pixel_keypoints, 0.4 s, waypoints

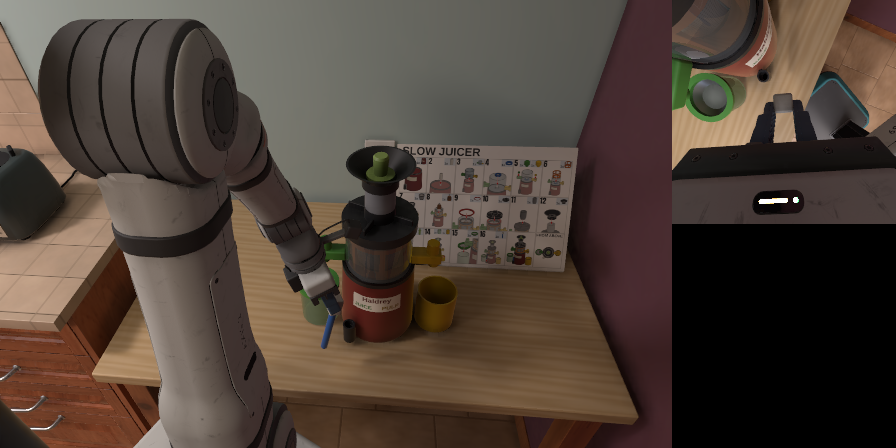R -9 139 797, 30 68 67, 33 58 -74, 21. Base. Camera 816, -4 -77 -64

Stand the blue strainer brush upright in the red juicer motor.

R467535541498572537505591545 B500500500
